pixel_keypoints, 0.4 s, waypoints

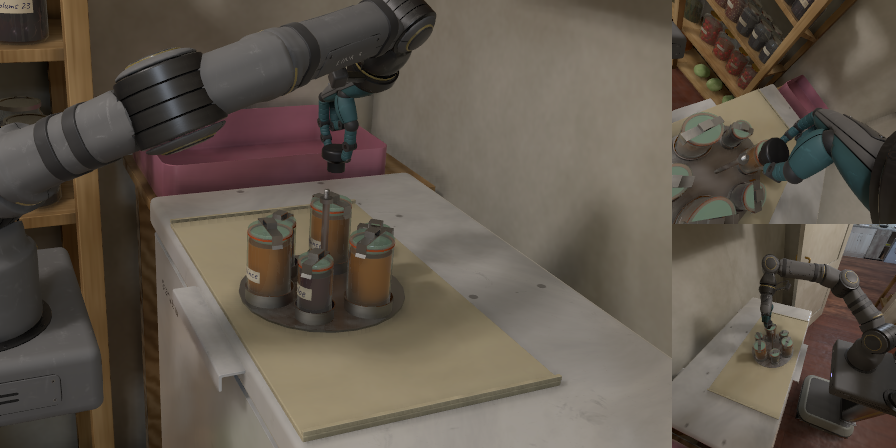R 1 -100 1138, -4 92 39, -51 -36 78, 21, tips 13 16 104, 13 61 105, 6 38 53. Base. Camera 562, 5 -92 -39

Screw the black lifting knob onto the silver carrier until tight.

R497266489498405495487397483t501515497i502486496m500500500 B500500500
